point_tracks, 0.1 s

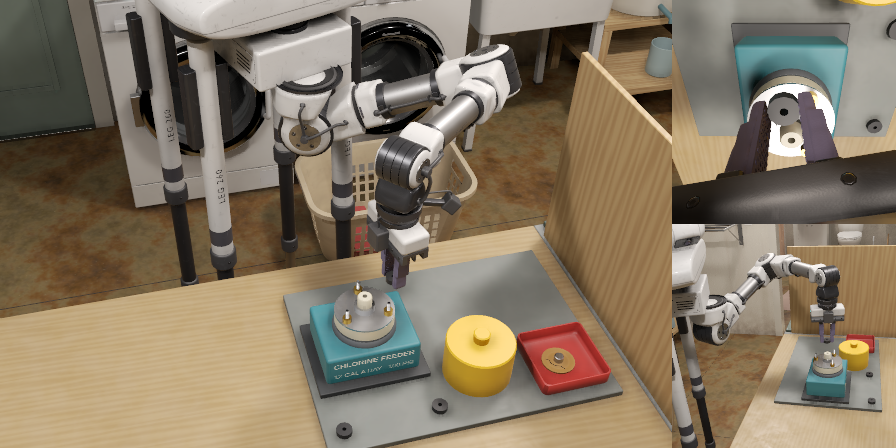R 93 81 1342, -1 76 65, 46 58 -67, 24. Base. Camera 1110, 0 -76 -65
0: (397.3, 216.2, 1.263)
1: (386.0, 264.7, 1.356)
2: (399.8, 281.8, 1.327)
base: (0.000, 0.000, 0.000)

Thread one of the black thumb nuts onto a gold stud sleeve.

0: (394.3, 228.2, 1.244)
1: (384.0, 280.0, 1.331)
2: (396.0, 290.8, 1.312)
